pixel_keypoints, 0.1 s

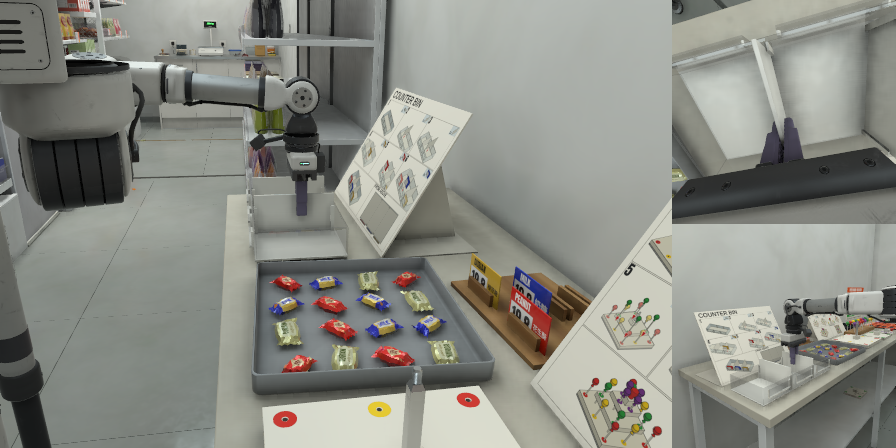R -70 -31 1068, -2 94 35, -17 -34 92, 3. Base. Camera 1247, 2 -94 -35

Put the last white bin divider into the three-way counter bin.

R464388500466483482463468517 B500500500
